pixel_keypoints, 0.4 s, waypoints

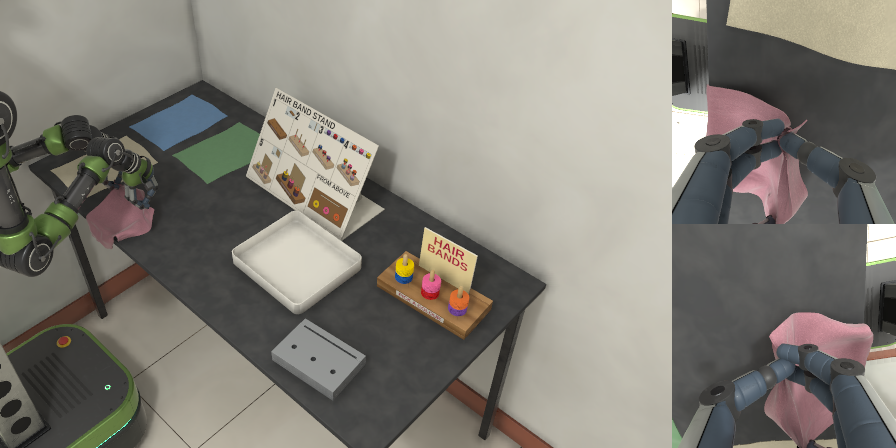R -553 -61 2040, 0 73 69, -75 46 -48, 0, tips 0 1 138, 12 2 143, -12 7 144. L -658 -124 2105, 1 72 69, 64 -53 55, 0, tips 0 5 140, 12 -8 144, -12 -8 144. Base. Camera 2214, 0 -73 -69

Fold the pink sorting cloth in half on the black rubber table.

R285414473297461474291466473t500520486i500481488m500476487 L256383475268429476262433476t500477484i500521488m500522488 B500500500
